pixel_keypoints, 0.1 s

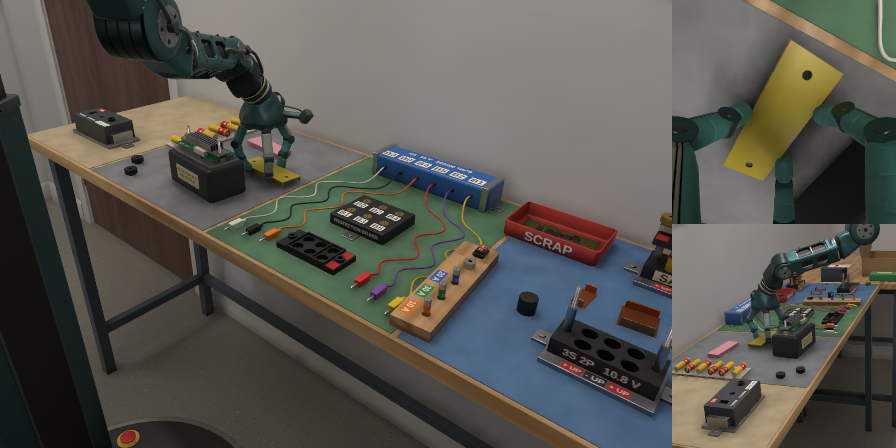R -147 -118 1115, -2 87 49, -72 33 -62, 62, tips 0 -41 153, 33 19 152, -33 19 152. Base. Camera 1272, 2 -87 -49

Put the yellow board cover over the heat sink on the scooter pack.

R426319492441397489416409497t500507499i497496499m503496499 B500500500
